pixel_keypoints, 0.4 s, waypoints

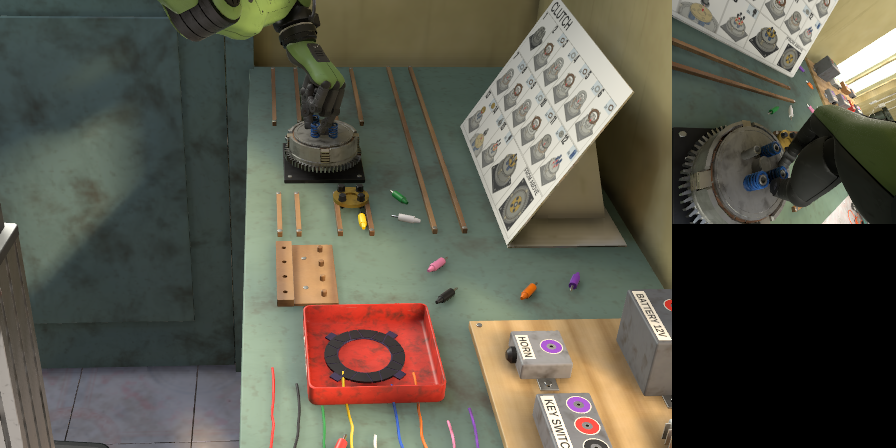R -35 -172 1658, -19 93 31, 76 34 -56, 4, tips 15 34 124, 16 61 125, 7 44 63, -10 42 56. Base. Camera 814, 3 -85 -53

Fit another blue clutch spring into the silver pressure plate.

R492248500473346501485354499t500496500i500504500m500500500r500500500 B500500500
